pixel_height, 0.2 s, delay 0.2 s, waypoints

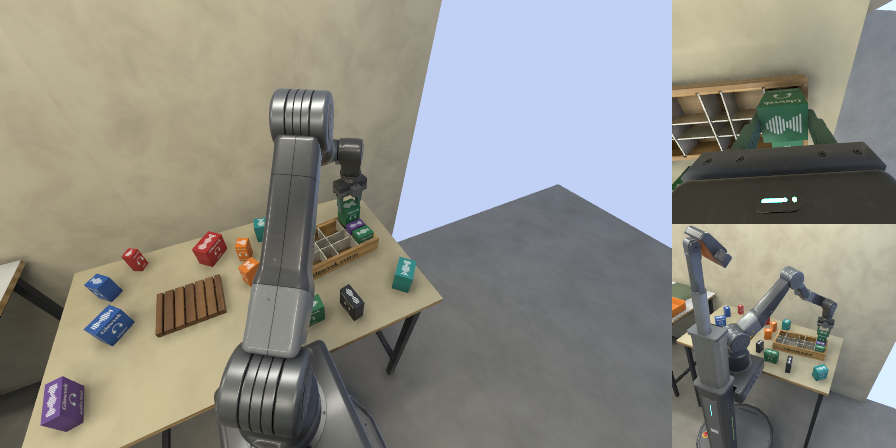R 47 636 744, 0 100 1, 86 0 52, 62. Base. Camera 769, 0 70 72, 100 0 0

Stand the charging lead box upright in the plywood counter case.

R348208121500500500498 B500500500
